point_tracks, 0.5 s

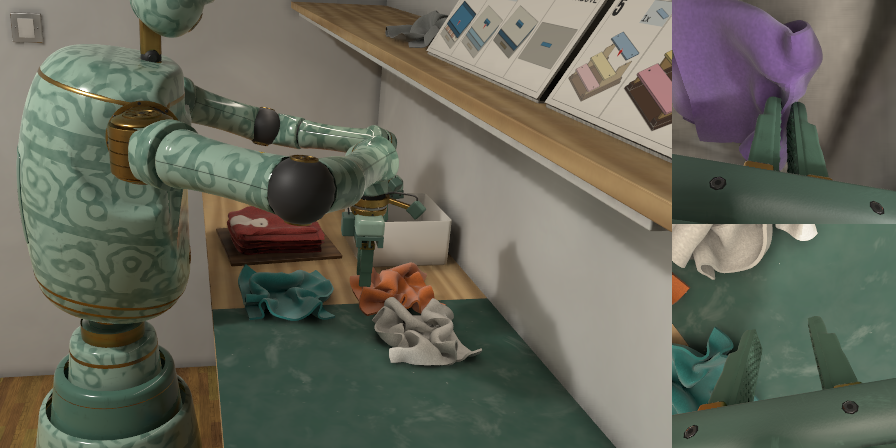R 50 90 1325, -5 94 35, 5 35 -94, 39. L 109 5 1818, 5 93 37, -98 12 -17, 7. Base. Camera 693, 5 -94 -35
0: (367.3, 210.1, 1.284)
1: (361.4, 266.4, 1.353)
2: (364.4, 280.0, 1.298)
10: (377.8, 178.7, 1.773)
11: (373.9, 225.6, 1.815)
12: (384.6, 224.2, 1.820)
base: (0.000, 0.000, 0.000)

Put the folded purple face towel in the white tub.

0: (367.4, 210.3, 1.283)
1: (361.5, 266.5, 1.353)
2: (364.4, 280.1, 1.297)
10: (375.5, 181.8, 1.776)
11: (369.6, 228.5, 1.817)
12: (379.2, 227.7, 1.821)
